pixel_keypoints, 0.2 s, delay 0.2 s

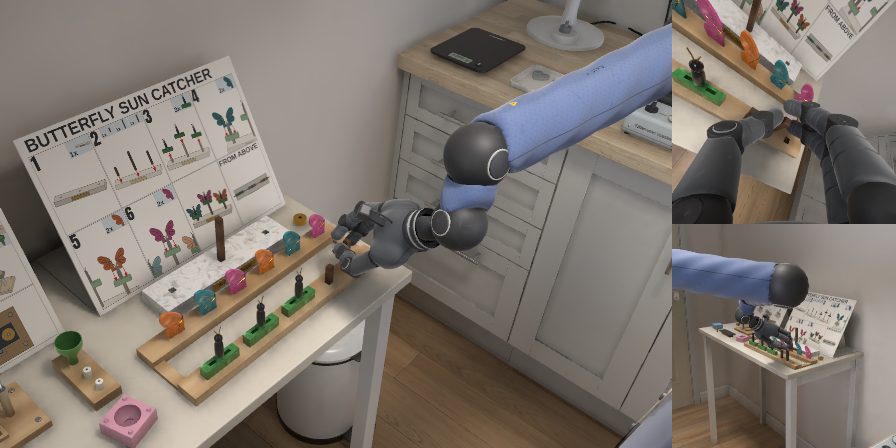R 16 31 1167, -58 12 81, 33 -87 36, 1, tips 0 -12 177, 15 9 178, -15 14 178. Base. Camera 844, 6 -77 -63

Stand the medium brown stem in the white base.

R555500489508519491511507490t500509495i500493497m500491496 B500500500
